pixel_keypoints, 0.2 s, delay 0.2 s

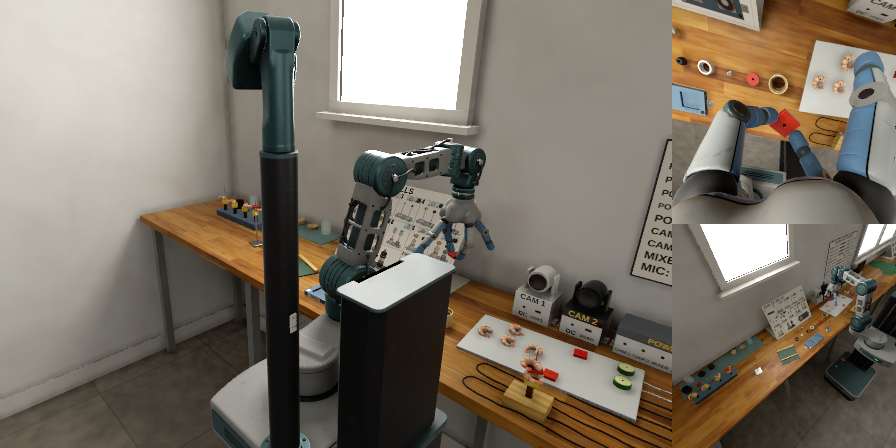R 339 77 1201, -3 95 32, 26 32 -91, 28, tips 0 -24 157, 112 0 148, 0 23 157, -117 0 145. Base. Camera 1558, 2 -94 -33

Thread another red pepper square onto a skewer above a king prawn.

R623479501615536495620542507t500502499i500500500m500496499r500500500 B535500500
